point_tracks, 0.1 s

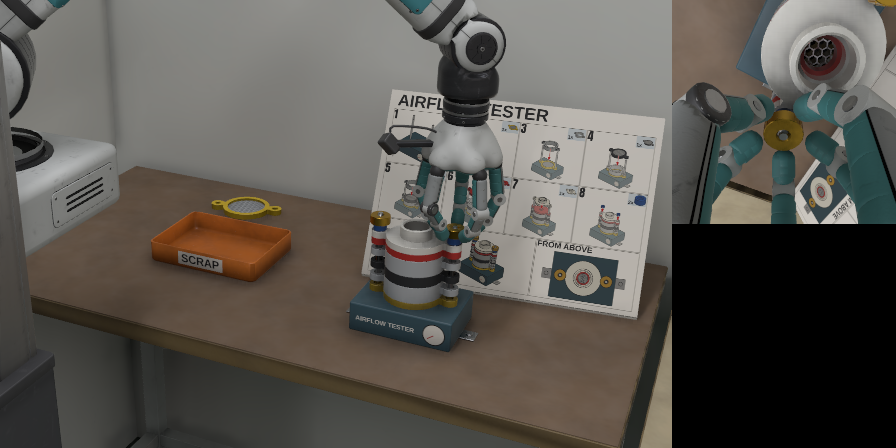R 162 2 1301, -3 91 41, 74 -25 62, 33, tips 0 -25 147, 24 -8 147, 14 20 146, -15 20 147, -23 -8 146. Camera 690, 2 -91 -40
0: (462.0, 140.1, 1.252)
1: (441.5, 229.3, 1.284)
2: (467.7, 219.2, 1.318)
3: (0.000, -0.025, 0.147)
4: (0.024, -0.008, 0.147)
5: (0.014, 0.020, 0.146)
6: (-0.015, 0.020, 0.147)
7: (-0.023, -0.008, 0.146)

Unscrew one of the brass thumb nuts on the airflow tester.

0: (462.1, 140.0, 1.252)
1: (436.5, 225.6, 1.294)
2: (473.1, 222.4, 1.308)
4: (0.023, -0.008, 0.147)
5: (0.014, 0.020, 0.147)
